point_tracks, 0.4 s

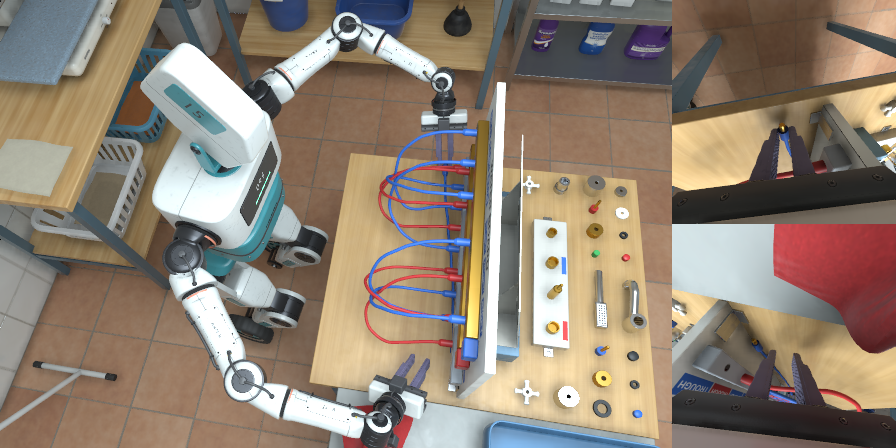R 211 353 1299, 49 -34 80, -87 -18 45, 28. L 330 -177 1543, 12 87 48, 97 0 -24, 17. Base. Camera 2159, -8 -43 -90
0: (399.8, 390.1, 1.203)
1: (426.9, 364.4, 1.288)
2: (408.9, 358.6, 1.310)
10: (443.3, 126.6, 1.485)
11: (450.4, 164.4, 1.538)
12: (437.7, 164.7, 1.547)
base: (0.000, 0.000, 0.000)

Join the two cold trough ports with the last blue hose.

0: (399.8, 390.1, 1.202)
1: (426.9, 364.5, 1.288)
2: (408.9, 358.7, 1.310)
10: (412.9, 119.6, 1.493)
11: (417.9, 157.6, 1.548)
12: (411.3, 157.8, 1.553)
